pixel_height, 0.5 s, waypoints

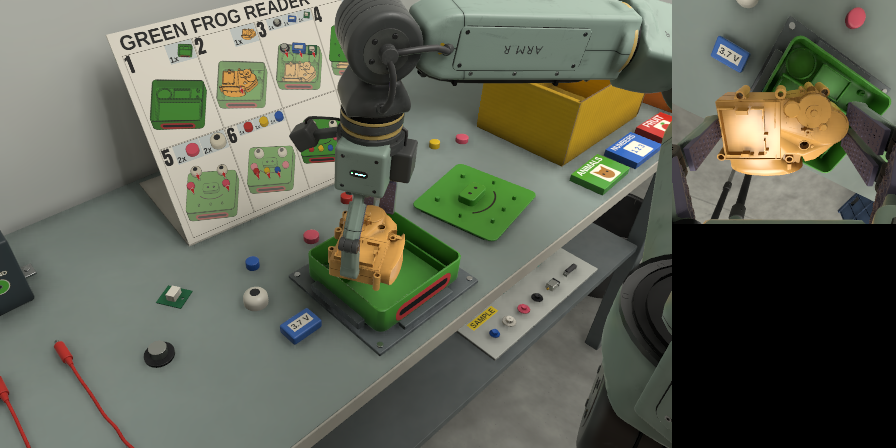R 29 447 517, -2 100 3, 30 -2 95, 108. Camera 555, -1 64 77, 100 1 0

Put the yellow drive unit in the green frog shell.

R394235084497561498490
